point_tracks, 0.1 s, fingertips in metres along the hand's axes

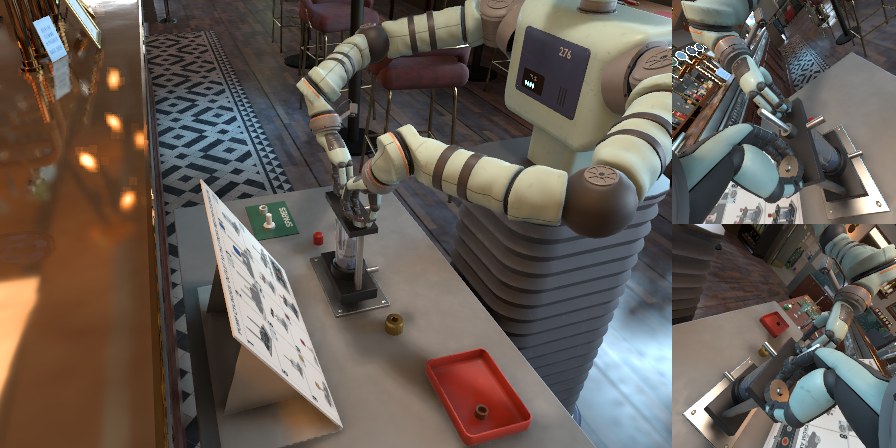R 8 -78 1075, -1 82 57, 35 53 -77, 22, tips 12 23 104, 19 58 105, 5 57 105. L 48 -10 976, -1 83 56, 66 42 -62, 22, tips 13 -23 104, 21 -57 105, 5 -57 105. Base. Camera 750, 1 -83 -56
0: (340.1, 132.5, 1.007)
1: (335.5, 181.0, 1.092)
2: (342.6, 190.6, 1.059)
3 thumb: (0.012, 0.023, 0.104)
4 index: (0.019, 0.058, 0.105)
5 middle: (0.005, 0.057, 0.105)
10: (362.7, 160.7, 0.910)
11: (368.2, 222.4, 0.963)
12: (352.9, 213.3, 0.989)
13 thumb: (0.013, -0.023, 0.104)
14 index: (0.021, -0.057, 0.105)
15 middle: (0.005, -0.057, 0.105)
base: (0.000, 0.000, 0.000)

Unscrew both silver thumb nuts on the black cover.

0: (340.7, 132.4, 1.007)
1: (334.9, 183.4, 1.082)
2: (344.6, 188.0, 1.067)
3 thumb: (0.015, 0.046, 0.095)
4 index: (0.018, 0.045, 0.101)
5 middle: (0.005, 0.045, 0.100)
10: (363.1, 161.0, 0.909)
11: (367.4, 219.4, 0.972)
12: (354.1, 216.3, 0.980)
13 thumb: (0.016, -0.046, 0.095)
14 index: (0.018, -0.043, 0.101)
15 middle: (0.005, -0.045, 0.101)
